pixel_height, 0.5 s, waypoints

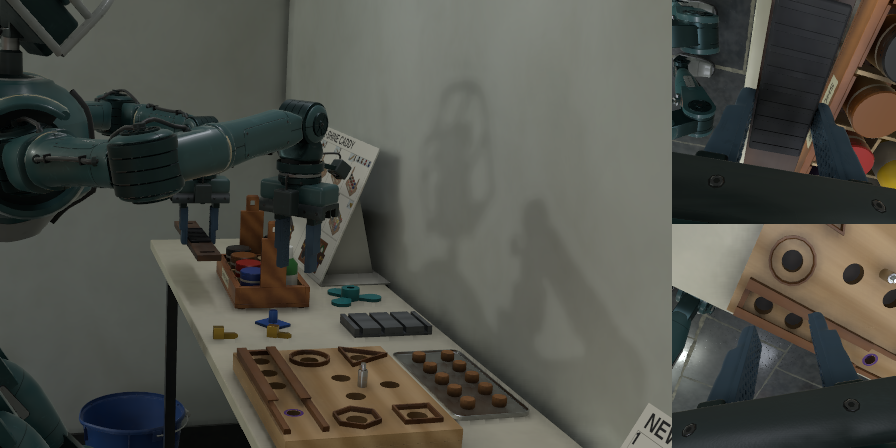R -39 386 1543, 1 100 1, 85 0 -52, 39. L -247 474 2045, -1 100 0, 96 1 28, 44. Base. Camera 574, 1 21 98, 100 -5 0

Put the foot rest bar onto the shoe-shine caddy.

R296261188500500500501 L213196186500501500490 B500500500
